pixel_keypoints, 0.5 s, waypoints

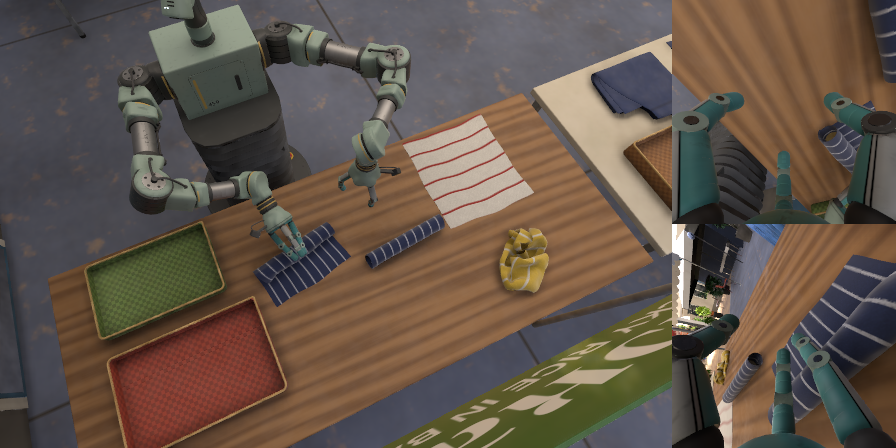R -117 83 1167, 53 84 12, -25 2 97, 49, tips 0 -63 146, 12 12 155, -15 8 155. L 82 -111 1213, -1 37 93, 45 83 -33, 100, tips 0 58 147, 50 -29 146, -50 -29 147. Base. Camera 1203, 1 -37 -93

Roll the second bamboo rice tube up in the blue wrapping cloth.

R434477518456527515453526521t500500500i500499500m499500500 L528417500535471499515421501t500500500i500500500m500500500 B500500500
